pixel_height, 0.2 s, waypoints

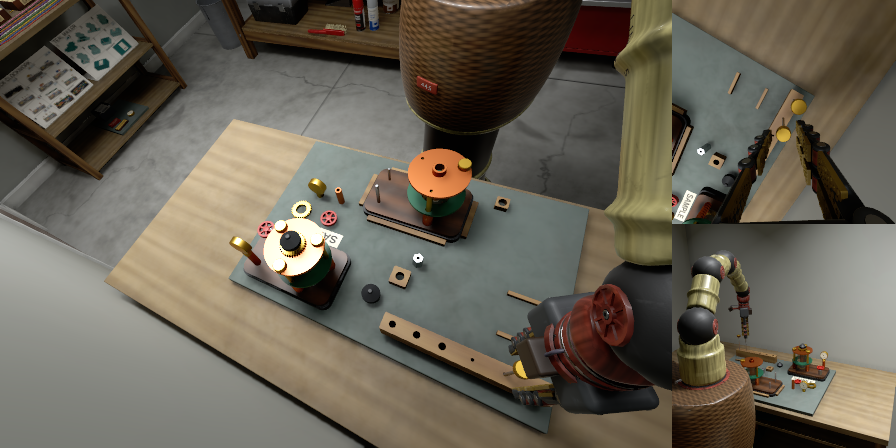R 159 491 44, 0 100 0, 9 0 -100, 38. Base. Camera 668, -16 85 50, 98 19 0

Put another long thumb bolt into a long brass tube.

R525368172500500500500 B500500500
